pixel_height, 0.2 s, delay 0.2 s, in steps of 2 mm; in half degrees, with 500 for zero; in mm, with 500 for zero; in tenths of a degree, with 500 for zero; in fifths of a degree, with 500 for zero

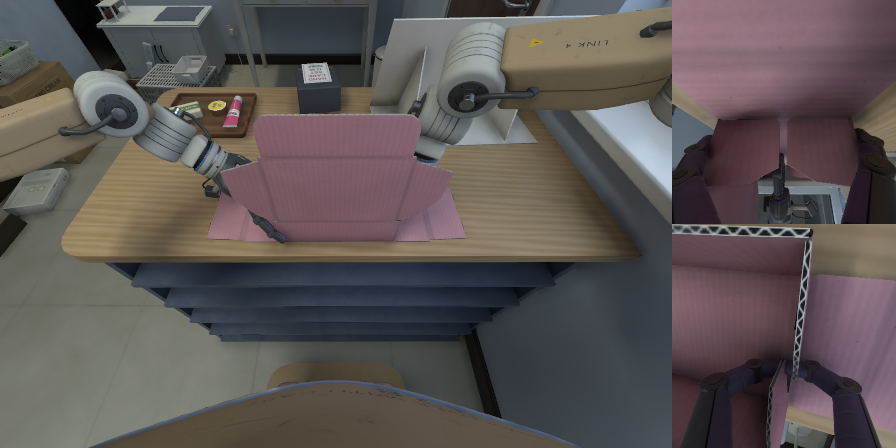R 103 447 336, -20 98 -1, 98 20 8, 0, tips 0 -8 129, 0 6 131. L -102 427 350, 69 73 -1, -2 3 100, 126, tips 0 82 141, 0 -83 139. Base. Head 0 54. Camera 1311, 0 82 58, 100 0 0

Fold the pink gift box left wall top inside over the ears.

R388192462500506498508t500494500i500507500 L286204441500500500500t500499500i500501500 B500500500
